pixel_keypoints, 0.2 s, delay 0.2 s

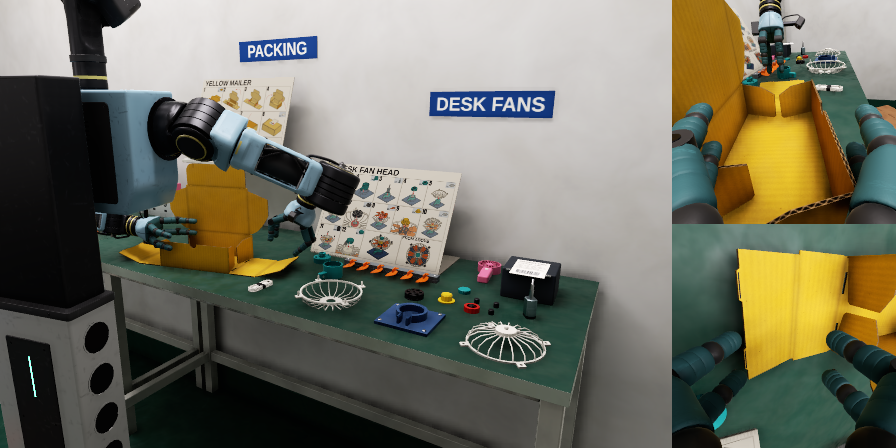R -141 57 1357, -45 83 33, -86 -50 11, 65, tips 19 -40 125, 19 40 125, -19 41 125, -19 -41 125. L -450 29 1409, 96 15 -23, -27 31 -91, 112, tips 19 66 131, 19 -66 131, -19 -65 131, -19 65 131. Base. Camera 455, 0 -97 -24

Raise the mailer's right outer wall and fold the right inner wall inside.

R472498507465561508442540507t500500500i500499500m500500501r500501500 L310509502332528500358509501t500500500i500499499m500512504r500497501 B500500500
